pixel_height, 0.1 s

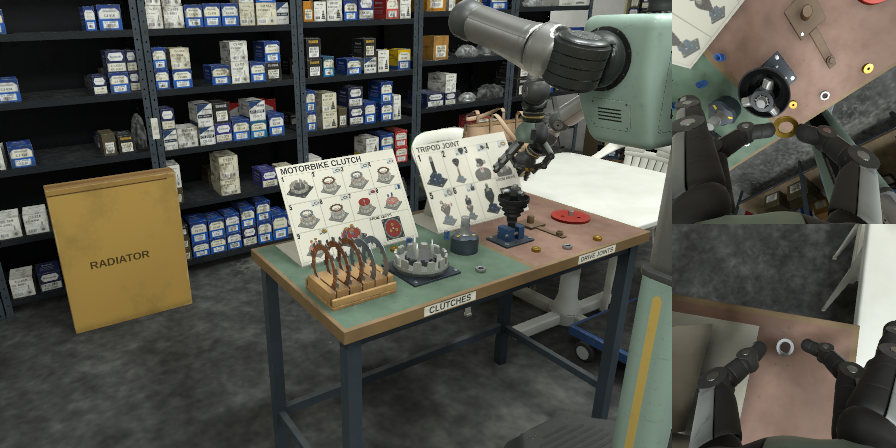R 645 615 2060, -40 82 41, 72 0 70, 40, tips 0 -30 145, 23 103 129, 0 28 146, -23 101 131. L 564 446 1610, 1 100 0, 97 -1 -23, 21, tips 0 22 129, 23 -94 137, 0 -17 130, -23 -94 137. Base. Camera 678, -1 35 94, 100 3 0

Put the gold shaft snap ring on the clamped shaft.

R506181063500500500501t500500500i500501500m500500500r500502498 L517169231500525500485t500497498i500500500m500503498r500500500 B500500500
